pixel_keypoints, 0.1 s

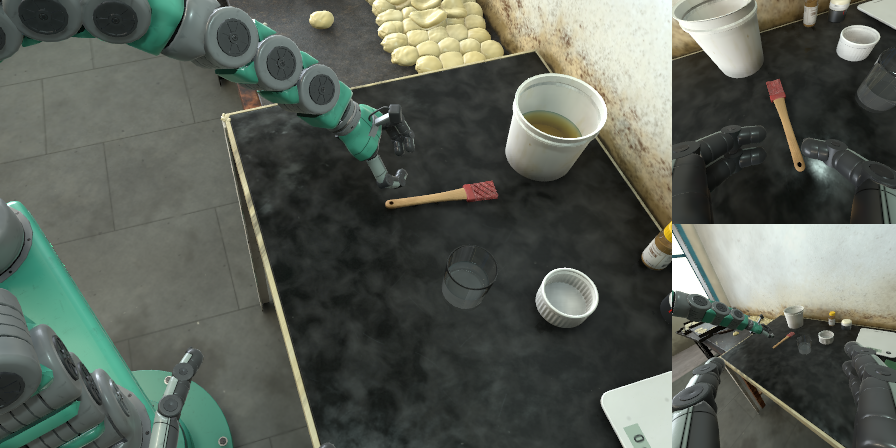R -74 170 552, 51 -51 69, 81 55 -18, 126, tips 0 -75 146, 12 74 147, -12 74 147. L 121 -103 1057, 69 41 60, -14 89 -44, 33, tips 0 25 130, 12 -25 130, -12 -25 130. Camera 929, 1 -55 -84

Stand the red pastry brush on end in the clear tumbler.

R323902500355708500482853500 L536381515581443520581407517t500500500i500499500m500499500
